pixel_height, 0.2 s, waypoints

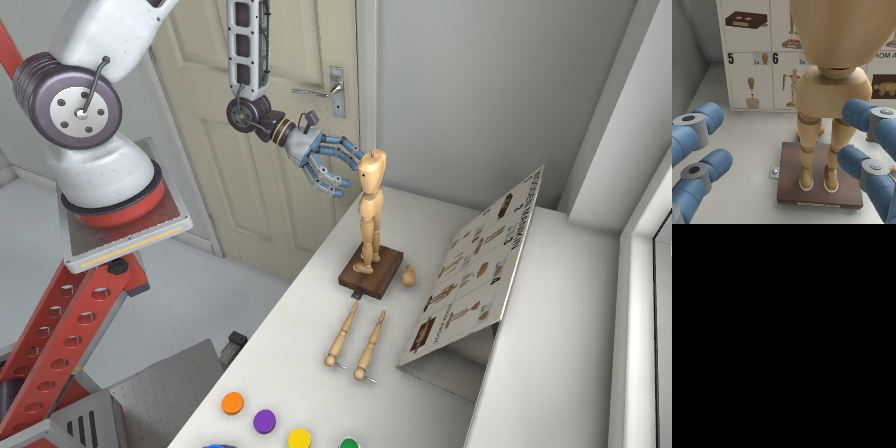R -7 525 736, 82 48 -32, -38 5 -92, 78, tips 18 -48 147, 18 47 147, -18 46 147, -18 -47 147. Base. Camera 774, -4 67 74, 100 7 0

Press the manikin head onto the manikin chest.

R355176213517488525498t500501500i500498500m500498500r500502500 B500500500
